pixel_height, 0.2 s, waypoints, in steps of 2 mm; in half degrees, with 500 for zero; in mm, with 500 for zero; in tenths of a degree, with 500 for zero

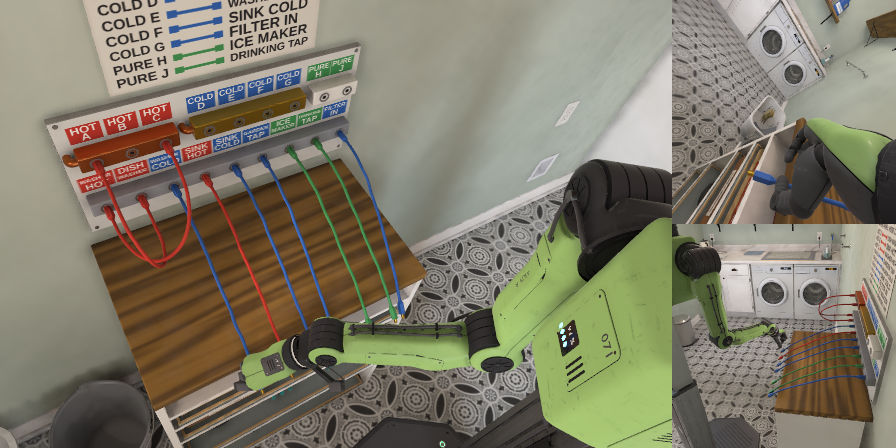R -24 1034 367, -17 94 30, -89 -2 -45, 12, tips 18 28 106, 17 65 108, 7 44 74, -10 40 66. Base. Camera 1904, 10 80 59, 99 -13 0

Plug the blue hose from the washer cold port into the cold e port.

R257374432499502501501t500500500i500501499m500500500r500500500 B500500500
